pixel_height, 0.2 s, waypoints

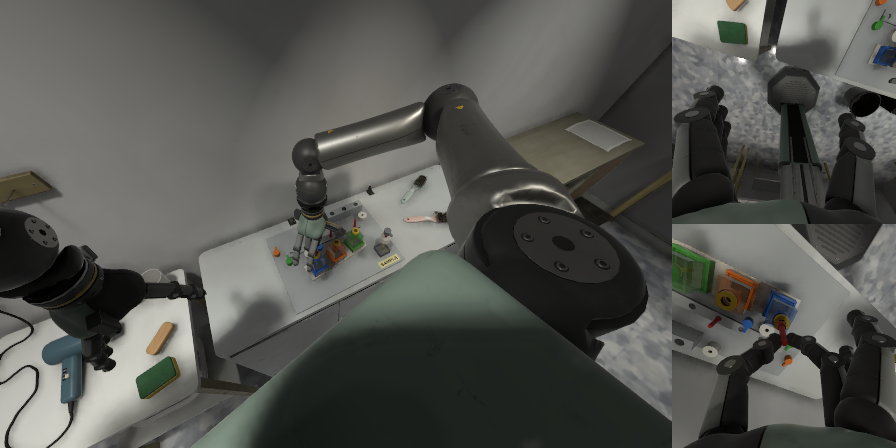R -64 630 387, -3 100 -8, -42 -8 -91, 2, tips 0 -11 144, 23 76 145, 0 9 146, -23 76 145. L -308 419 109, 0 100 0, 78 0 63, 126, tips 0 76 145, 23 -74 147, 0 -74 147, -23 -74 147. Base. Head -39 53. Camera 799, 0 80 60, 100 0 0

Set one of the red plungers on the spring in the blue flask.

R314245166499500503498t500513494i500500500m500479489r500500501 L152320381500500500500 B500500500
